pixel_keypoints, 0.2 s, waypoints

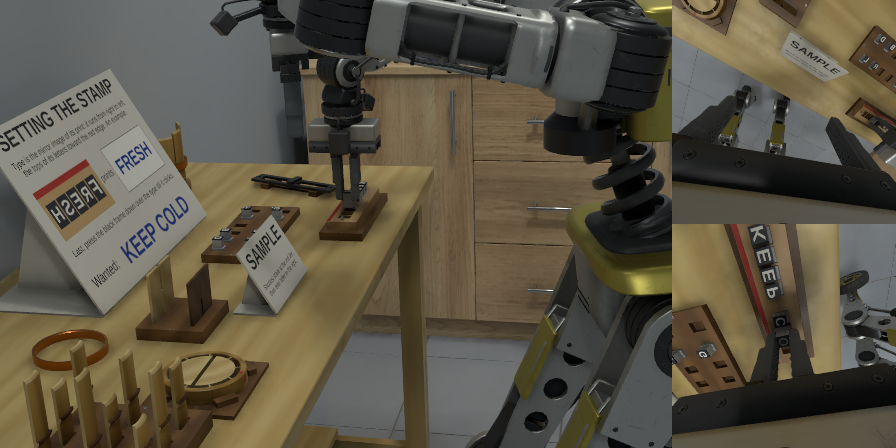R 19 -53 1856, 6 94 34, 97 3 -24, 14. L -55 -143 1483, 6 94 34, -5 -34 94, 110. Base. Camera 1427, -6 -94 -34

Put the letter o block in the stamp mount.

R507348500503452500520452501 L451203500 B500500500
